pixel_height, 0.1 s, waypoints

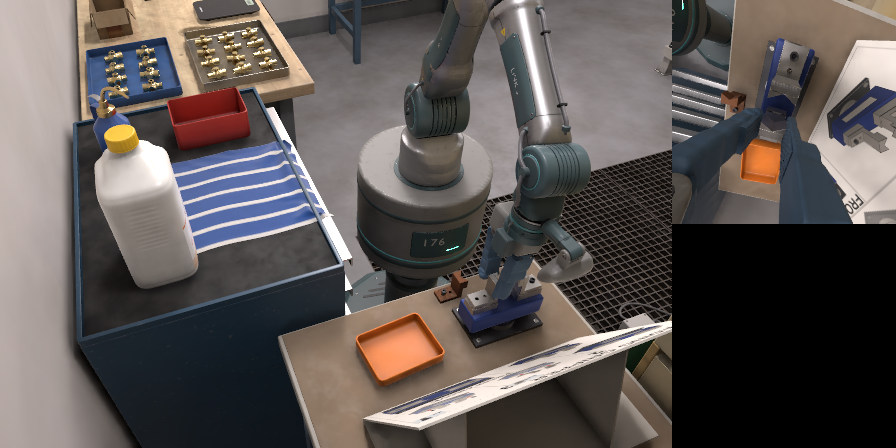R 264 729 592, -12 99 -5, 35 0 -94, 27. Base. Camera 841, -2 69 72, 100 2 0

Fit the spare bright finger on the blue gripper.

R500288111499499499515 B501500500
